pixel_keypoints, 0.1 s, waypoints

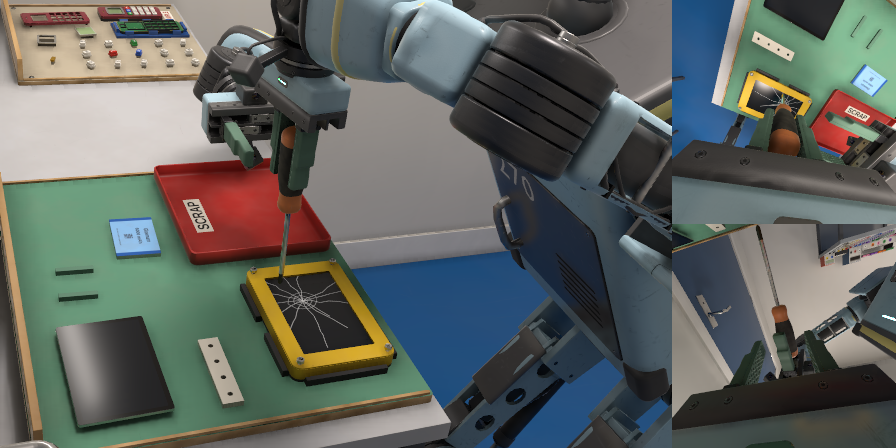R -72 -84 1069, 37 53 -77, 92 -10 37, 56. L -51 -59 1009, -15 85 50, -55 -49 67, 29. Base. Camera 708, 13 -85 -52

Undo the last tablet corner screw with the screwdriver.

R409332499408402499469396499 L469267500449412491458425510 B500500500
